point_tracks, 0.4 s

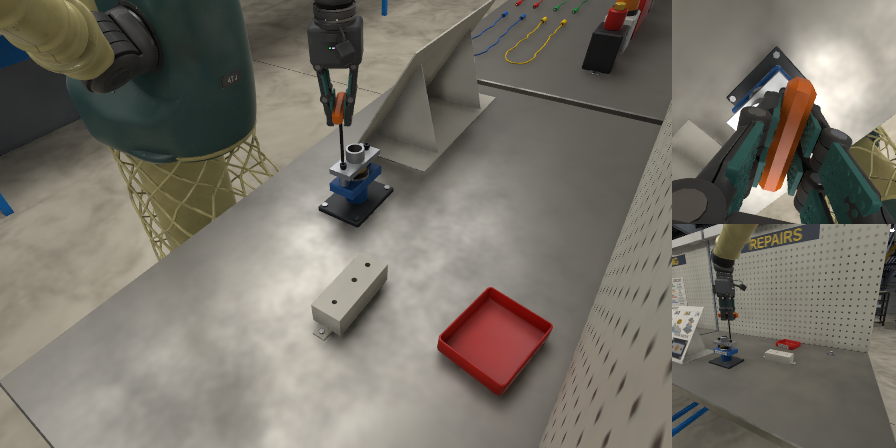R 7 -197 763, 6 74 68, -99 -4 12, 17. Base. Camera 1458, -6 -74 -67
0: (335.3, 38.4, 0.682)
1: (349.6, 109.1, 0.761)
2: (328.6, 109.0, 0.765)
base: (0.000, 0.000, 0.000)

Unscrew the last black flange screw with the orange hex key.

0: (336.2, 38.1, 0.681)
1: (342.8, 111.1, 0.756)
2: (336.6, 106.6, 0.769)
